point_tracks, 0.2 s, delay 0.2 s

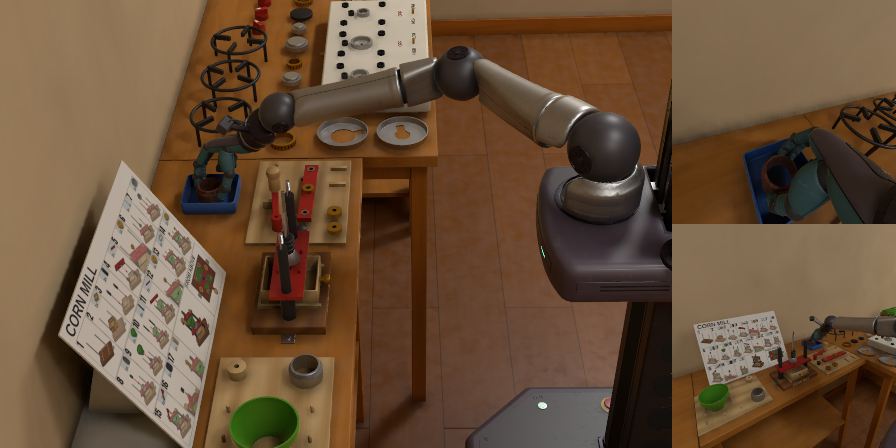R -252 -74 2091, -28 90 34, -67 -44 60, 49, tips 15 13 124, 24 77 126, 6 77 125, -10 43 56, -22 41 51. Base. Camera 1279, -5 -78 -63
0: (224.3, 131.3, 2.050)
1: (220.3, 193.7, 2.070)
2: (199.7, 179.4, 2.112)
3: (0.015, 0.013, 0.124)
4: (0.024, 0.077, 0.126)
5: (0.006, 0.077, 0.125)
6: (-0.010, 0.043, 0.056)
7: (-0.022, 0.041, 0.051)
base: (0.000, 0.000, 0.000)

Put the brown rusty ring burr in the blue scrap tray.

0: (225.3, 135.4, 2.056)
1: (219.1, 196.1, 2.081)
2: (203.0, 184.8, 2.113)
3: (0.016, 0.029, 0.122)
4: (0.023, 0.069, 0.125)
5: (0.006, 0.070, 0.123)
6: (-0.010, 0.042, 0.056)
7: (-0.021, 0.041, 0.051)
